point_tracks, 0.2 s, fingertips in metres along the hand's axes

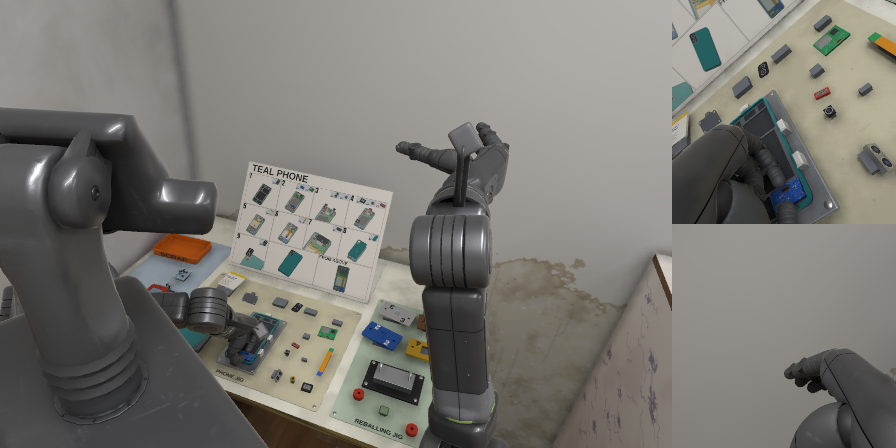R 145 -111 601, -32 -52 79, 95 -22 24, 96, tips 15 -12 123, 21 106 124, 4 106 125, -13 107 122, -28 104 102. L -205 296 1003, -9 89 44, -34 39 -85, 6, tips 18 -32 107, 18 -61 108, 6 -44 64, -10 -42 57, -22 -41 52. Base. Camera 814, 5 -84 -54
0: (498.9, 179.5, 0.506)
1: (404.5, 147.3, 0.587)
2: (481.7, 132.0, 0.614)
3 thumb: (0.015, -0.012, 0.123)
4 index: (0.021, 0.106, 0.124)
5 middle: (0.004, 0.106, 0.125)
6 ring: (-0.013, 0.107, 0.122)
7 little: (-0.028, 0.104, 0.102)
10: (243.0, 312.6, 0.949)
11: (240.1, 359.8, 0.991)
12: (246.1, 352.2, 1.014)
13 thumb: (0.018, -0.032, 0.107)
14 index: (0.018, -0.061, 0.108)
15 middle: (0.006, -0.044, 0.064)
16 ring: (-0.010, -0.042, 0.057)
17 little: (-0.022, -0.041, 0.052)
base: (0.000, 0.000, 0.000)

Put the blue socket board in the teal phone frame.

0: (498.9, 179.4, 0.505)
1: (404.5, 147.2, 0.586)
2: (481.7, 131.9, 0.614)
10: (242.8, 312.7, 0.949)
11: (239.7, 360.1, 0.991)
12: (246.2, 352.0, 1.014)
13 thumb: (0.018, -0.030, 0.107)
14 index: (0.018, -0.062, 0.108)
16 ring: (-0.011, -0.042, 0.057)
